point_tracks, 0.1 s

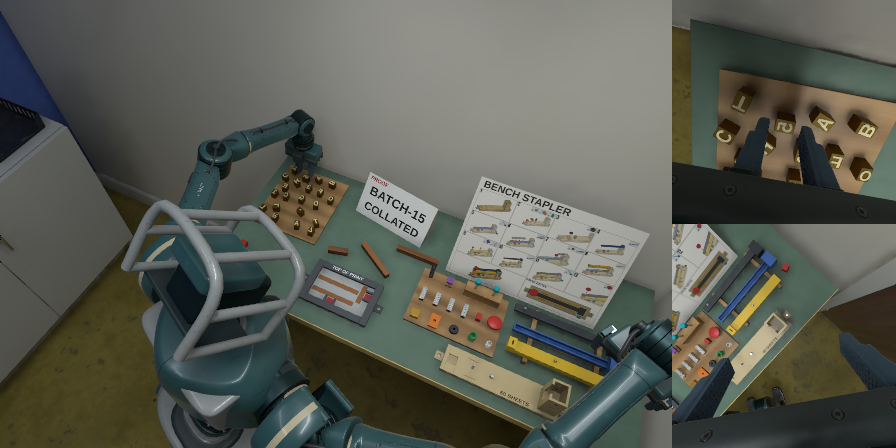R 507 262 826, 25 45 86, 48 71 -51, 110. L -100 -174 1544, 0 59 81, 89 37 -27, 31. Base. Camera 1203, 1 -59 -81
0: (645.5, 358.5, 0.723)
1: (595.4, 340.9, 0.859)
2: (654.2, 405.8, 0.793)
10: (302.4, 143.6, 1.447)
11: (311.4, 172.7, 1.537)
12: (297.8, 167.4, 1.551)
base: (0.000, 0.000, 0.000)

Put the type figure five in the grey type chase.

0: (645.6, 358.6, 0.723)
1: (595.5, 341.0, 0.860)
2: (654.3, 405.9, 0.793)
10: (302.9, 145.4, 1.453)
11: (311.7, 174.2, 1.543)
12: (298.3, 168.9, 1.557)
